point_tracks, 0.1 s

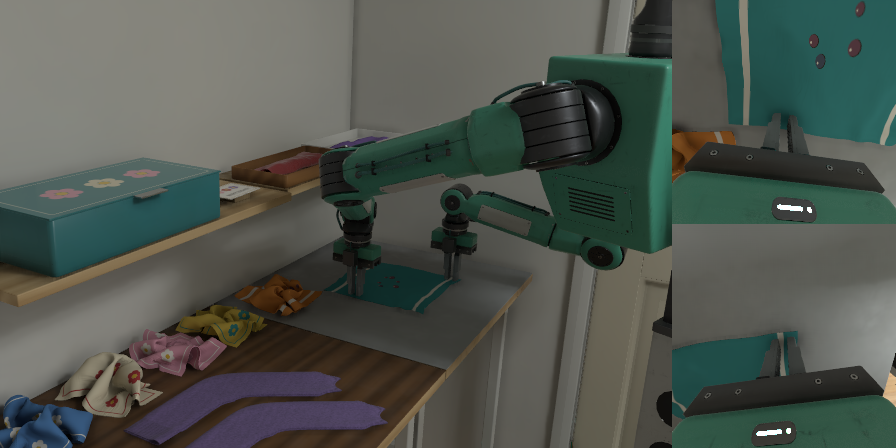R 305 135 1874, -2 95 30, 87 16 -47, 11. L 49 163 1761, -3 96 29, 87 17 -47, 11. Base. Camera 689, 3 -95 -30
0: (453.7, 231.1, 1.839)
1: (445.0, 273.1, 1.882)
2: (456.2, 275.5, 1.867)
10: (356.3, 242.9, 1.726)
11: (360.2, 290.1, 1.754)
12: (349.1, 287.4, 1.768)
base: (0.000, 0.000, 0.000)

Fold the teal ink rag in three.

0: (452.7, 228.4, 1.838)
1: (442.6, 270.2, 1.883)
2: (456.7, 273.1, 1.864)
10: (358.1, 240.0, 1.723)
11: (363.4, 287.6, 1.749)
12: (349.4, 284.3, 1.767)
